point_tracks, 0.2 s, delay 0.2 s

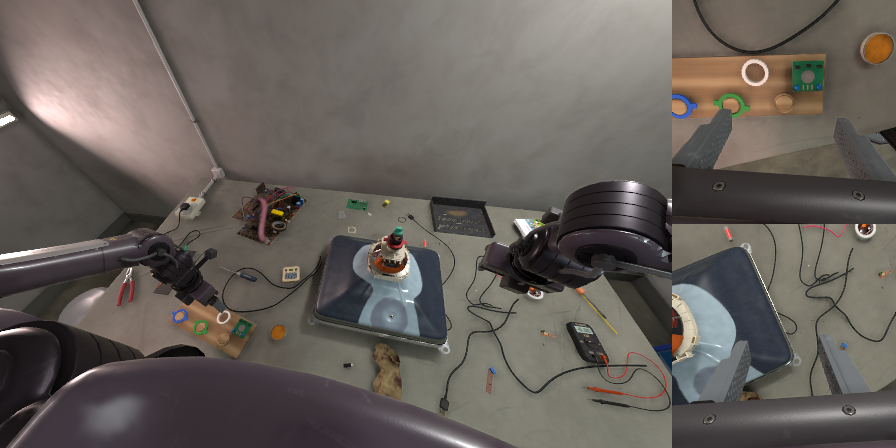R 356 106 487, 29 30 91, 85 34 -39, 58. L -386 235 689, 1 65 76, 87 37 -32, 88. Base. Head 15 50. Camera 915, 0 -64 -77
0: (525.6, 263.9, 0.378)
1: (479.1, 264.1, 0.502)
2: (520.2, 279.6, 0.472)
10: (190.0, 282.1, 0.598)
11: (221.9, 308.1, 0.672)
12: (197.6, 291.2, 0.707)
base: (0.000, 0.000, 0.000)
head: (0.262, 0.873)

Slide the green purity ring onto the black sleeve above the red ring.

0: (525.7, 263.9, 0.378)
1: (479.2, 264.1, 0.502)
2: (520.2, 279.6, 0.472)
10: (175.2, 298.5, 0.640)
11: (205.9, 321.9, 0.714)
12: (185.2, 303.7, 0.751)
